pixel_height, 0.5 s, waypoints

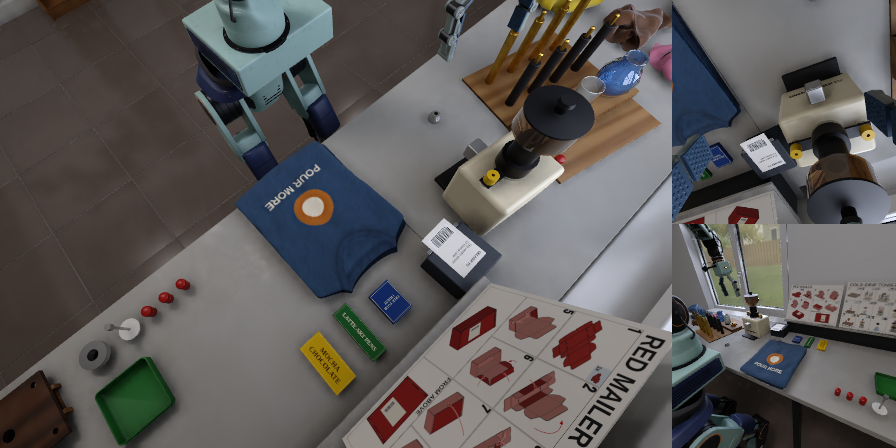R 227 412 481, -1 99 -13, 87 7 49, 138. Base. Camera 759, -4 93 36, 100 4 0

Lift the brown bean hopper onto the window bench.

R553053362463560483500 B500500500
